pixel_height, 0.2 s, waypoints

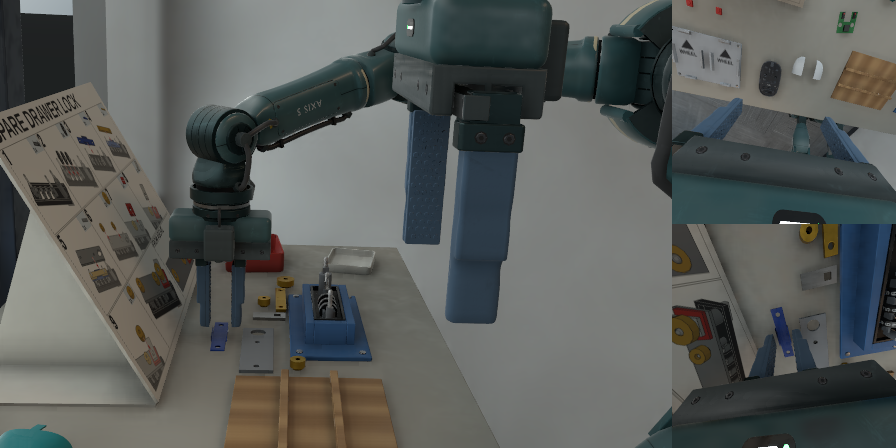R -117 333 852, 1 100 0, 100 -1 7, 24. L 58 107 371, 0 100 0, -7 0 100, 110. Base. Camera 360, 1 25 97, 100 -5 0

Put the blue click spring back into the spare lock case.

R219314027500500500500 L443251253 B500500500
